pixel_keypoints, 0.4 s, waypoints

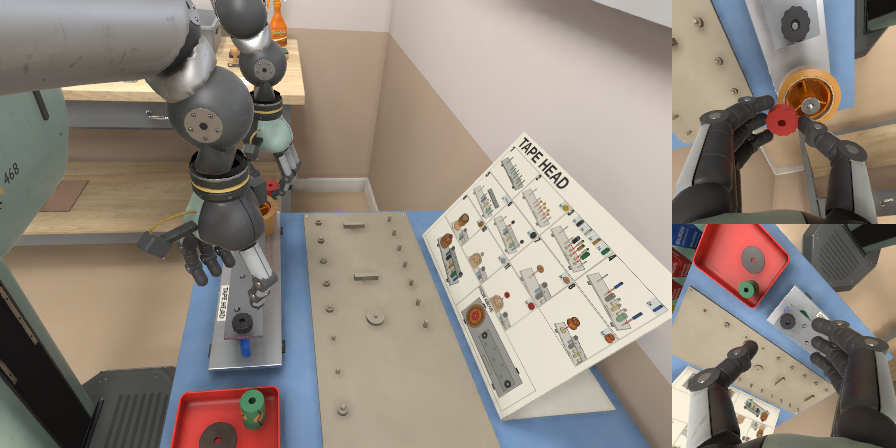R -130 74 519, -6 77 63, -78 -43 45, 61, tips 0 -40 145, 23 39 146, 0 39 147, -23 39 146. L -131 -79 798, -6 78 62, -97 -20 16, 32, tips 0 24 144, 23 -20 145, 0 -26 147, -23 -19 145. Base. Camera 583, 7 -77 -63

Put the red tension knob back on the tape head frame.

R389473501421608500379561501t500500500i500500500m500500500r500500500 L410352508406433503424438510t500493498i500501500m500511497r500501500 B500500500
